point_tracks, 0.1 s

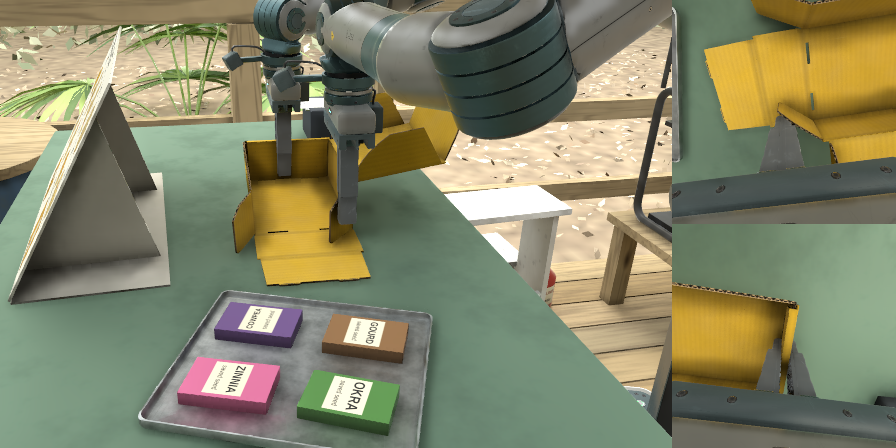R -94 -103 1187, -2 90 43, -18 -42 89, 9. L 16 -14 942, 0 90 43, -17 -42 89, 0. Base. Camera 434, 1 -91 -42
0: (281.5, 100.4, 1.135)
1: (283.7, 168.8, 1.174)
2: (282.0, 163.2, 1.200)
10: (346.9, 132.2, 0.891)
11: (344.8, 210.3, 0.951)
12: (347.4, 216.0, 0.933)
base: (0.000, 0.000, 0.000)

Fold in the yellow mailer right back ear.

0: (282.7, 105.9, 1.140)
1: (285.1, 173.3, 1.180)
2: (283.6, 168.6, 1.202)
10: (320.4, 125.4, 0.918)
11: (319.6, 201.7, 0.978)
12: (321.6, 207.1, 0.960)
